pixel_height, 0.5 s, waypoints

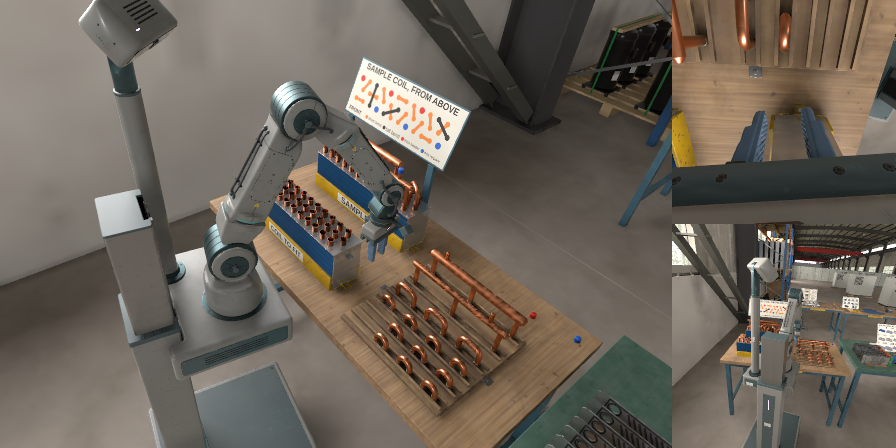R 171 939 1008, -1 100 0, -69 -1 -72, 34. Base. Camera 1097, 4 64 77, 100 -6 0

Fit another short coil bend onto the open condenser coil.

R389289070500516500500 B500500500
